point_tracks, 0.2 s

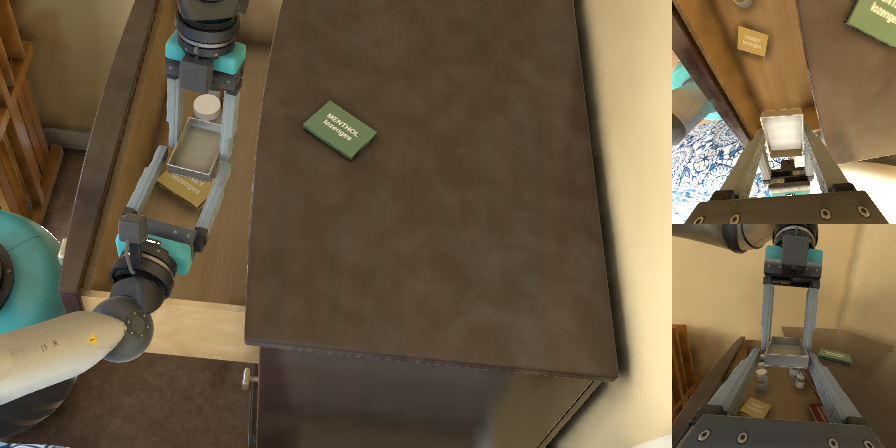R -173 -71 1035, 24 -80 55, 97 25 -5, 68. L -163 -98 1038, -15 74 66, 96 26 -7, 52. Camera 1112, 9 -55 -83
0: (155.6, 245.2, 0.969)
1: (156.4, 155.2, 1.038)
2: (226.0, 173.4, 1.033)
10: (204.6, 55.9, 0.959)
11: (228.2, 149.5, 1.036)
12: (171.2, 134.6, 1.040)

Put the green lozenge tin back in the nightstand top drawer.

0: (155.9, 245.5, 0.968)
1: (154.7, 155.0, 1.037)
2: (228.2, 174.2, 1.033)
10: (204.5, 55.9, 0.959)
11: (224.2, 148.5, 1.036)
12: (174.7, 135.5, 1.040)
